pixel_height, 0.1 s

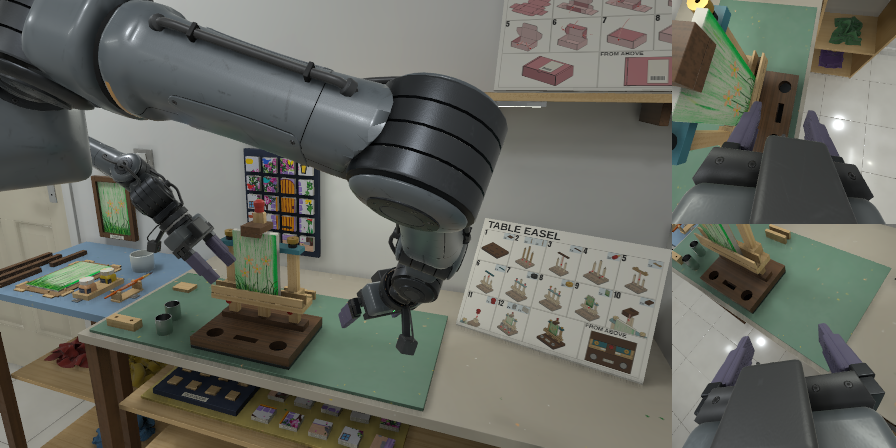R 65 401 755, -28 68 68, 92 0 39, 94. L -252 378 919, 66 75 -6, -29 18 -94, 62. Base. Camera 605, 0 29 96, 100 0 0

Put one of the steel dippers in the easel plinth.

R369313204 L208274199489471504500 B500500500
